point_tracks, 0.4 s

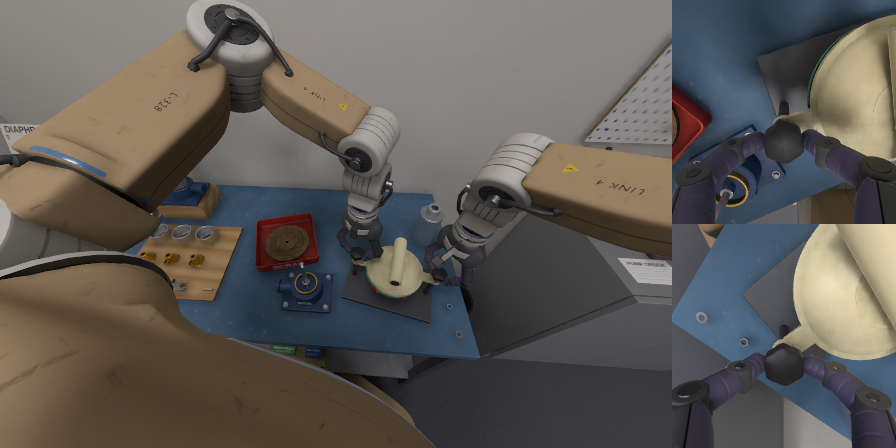R 240 114 529, 0 64 77, -54 -65 54, 27, tips 0 -22 145, 0 22 146. L 53 71 568, 0 64 77, 85 40 -33, 27, tips 0 22 145, 0 -22 146. Base. Head 32 50. Camera 602, 0 -64 -77
0: (461.1, 242.4, 0.437)
1: (447.2, 280.2, 0.516)
2: (431.1, 264.6, 0.542)
3: (0.000, -0.022, 0.145)
4: (0.000, 0.022, 0.146)
10: (360.4, 220.6, 0.475)
11: (365.0, 256.1, 0.560)
12: (348.0, 247.6, 0.575)
13: (0.000, 0.022, 0.145)
14: (0.000, -0.022, 0.146)
base: (0.000, 0.000, 0.000)
head: (0.559, 0.870)

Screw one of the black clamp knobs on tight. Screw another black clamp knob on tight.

0: (460.9, 242.3, 0.437)
1: (448.9, 282.1, 0.513)
2: (429.4, 263.0, 0.545)
3: (0.000, -0.027, 0.146)
4: (0.000, 0.027, 0.146)
10: (360.2, 220.2, 0.474)
11: (366.2, 256.6, 0.557)
12: (346.5, 246.6, 0.576)
13: (0.000, 0.025, 0.145)
14: (0.000, -0.026, 0.146)
